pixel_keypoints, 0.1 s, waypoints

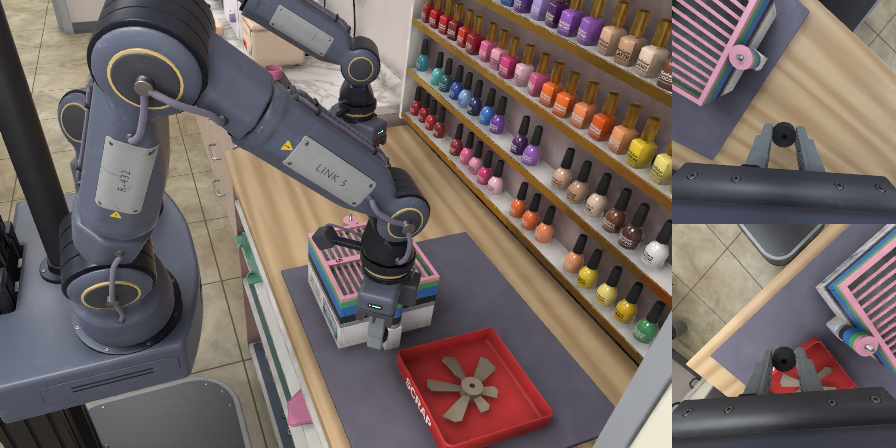R 60 152 787, -4 78 62, 29 -59 76, 27. L 34 -105 1091, -3 79 61, -77 -41 50, 26. Base. Camera 755, 3 -79 -61

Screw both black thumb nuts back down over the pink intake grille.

R564485522554589533556576508 L520337436511424430521425451 B500501500
